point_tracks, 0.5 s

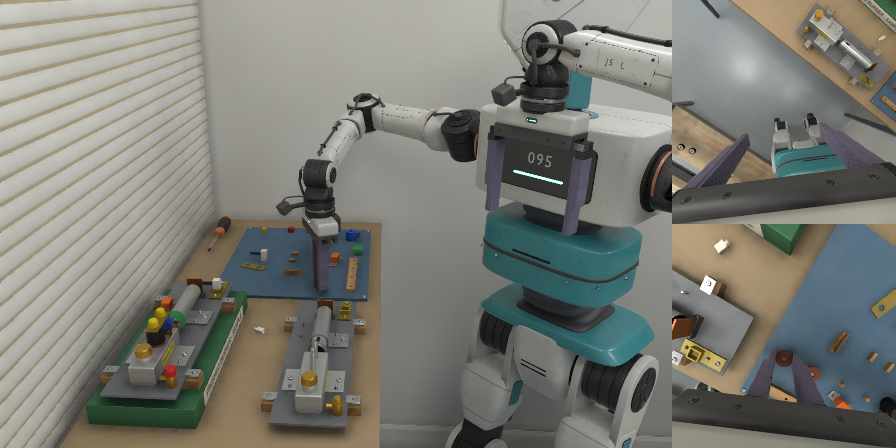R -36 132 1403, 1 93 37, -31 -35 88, 29. L 304 -16 953, 0 93 37, -65 -28 71, 128. Base. Camera 664, 0 -93 -37
0: (318.7, 232.1, 1.359)
1: (322.7, 284.7, 1.381)
2: (316.5, 275.4, 1.425)
10: (537.4, 138.0, 0.909)
11: (489.3, 200.8, 1.006)
12: (571.7, 226.2, 0.901)
base: (0.000, 0.000, 0.000)

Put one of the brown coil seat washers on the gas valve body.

0: (317.7, 224.0, 1.284)
1: (320.6, 276.6, 1.320)
2: (316.4, 272.9, 1.337)
10: (537.4, 138.2, 0.909)
11: (489.3, 201.0, 1.006)
12: (571.6, 226.4, 0.901)
